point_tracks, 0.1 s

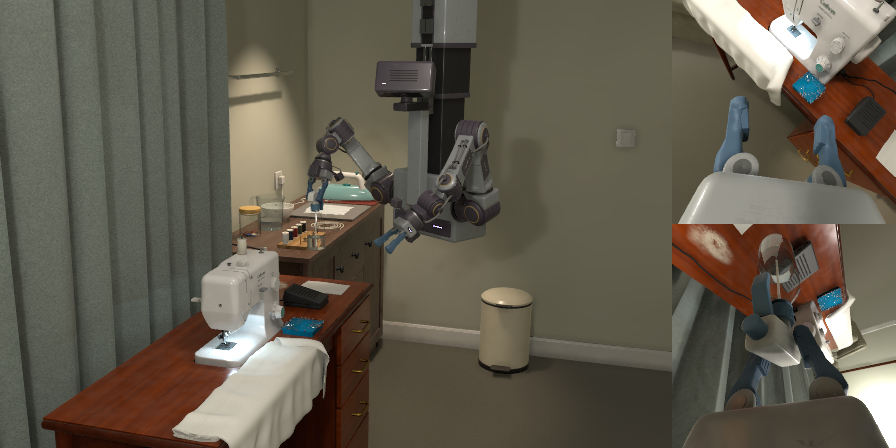R -70 -88 2573, -23 96 -14, 83 12 -54, 21. L 135 60 2203, -75 65 -12, -31 -19 93, 72. Base. Camera 776, 0 -97 -22
0: (322.2, 161.0, 2.591)
1: (308.4, 195.3, 2.584)
2: (318.7, 196.6, 2.562)
10: (414.8, 216.2, 2.217)
11: (377.4, 240.9, 2.246)
12: (389.5, 247.8, 2.160)
base: (0.000, 0.000, 0.000)

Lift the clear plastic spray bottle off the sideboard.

0: (321.9, 160.7, 2.591)
1: (310.8, 195.3, 2.579)
2: (315.7, 196.0, 2.569)
10: (414.5, 216.2, 2.218)
11: (377.1, 240.9, 2.247)
12: (389.1, 247.8, 2.161)
base: (0.004, 0.018, 0.018)
